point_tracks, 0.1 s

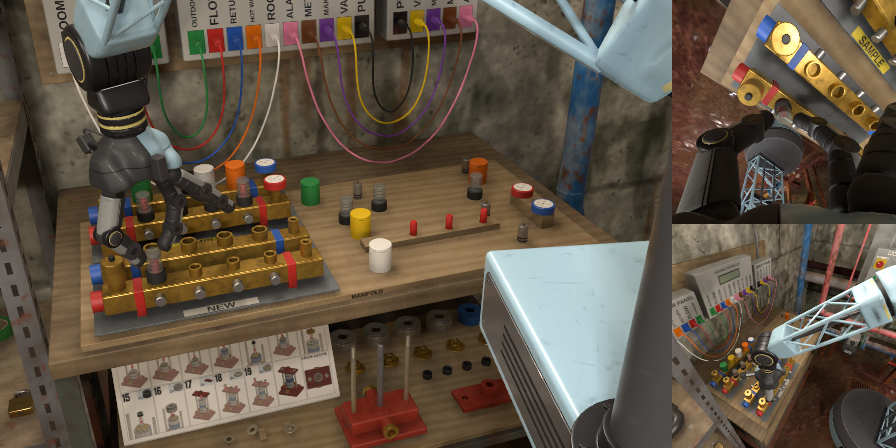R -261 29 1013, 5 85 52, 61 -44 66, 25, tips 0 -26 175, 30 126 156, 0 23 178, -30 125 157. Camera 630, -2 -88 -48
0: (132.6, 167.1, 0.951)
1: (136.9, 250.8, 0.999)
2: (162.0, 236.2, 1.028)
3: (0.000, -0.026, 0.175)
4: (0.030, 0.126, 0.156)
5: (0.000, 0.023, 0.178)
6: (-0.030, 0.125, 0.157)

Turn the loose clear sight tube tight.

0: (134.9, 166.8, 0.951)
1: (142.2, 251.8, 0.995)
2: (157.4, 234.2, 1.032)
3: (0.000, -0.025, 0.175)
